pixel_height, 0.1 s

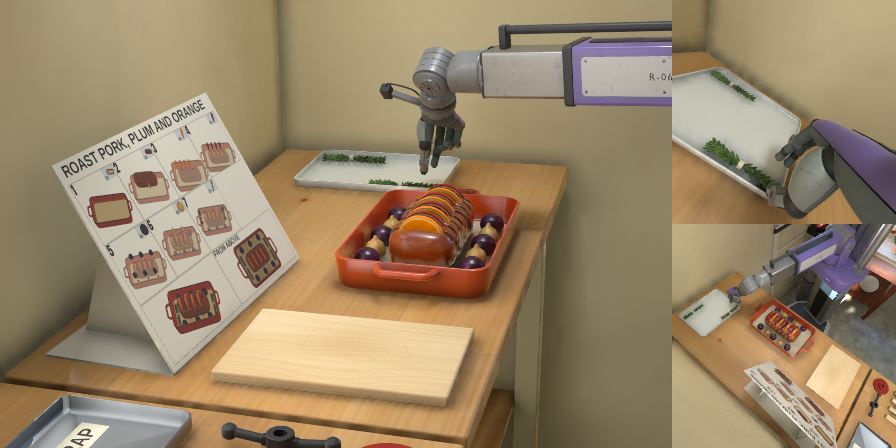R 158 589 2003, -12 99 4, 30 -1 95, 29, tips 15 23 122, 23 68 123, 6 68 123, -9 31 77, -18 32 70. Base. Camera 648, -1 33 94, 100 2 0

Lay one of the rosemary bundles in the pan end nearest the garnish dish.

R427163056500500500499t500502500i500502500m500501500r500500500l500500501 B500500500
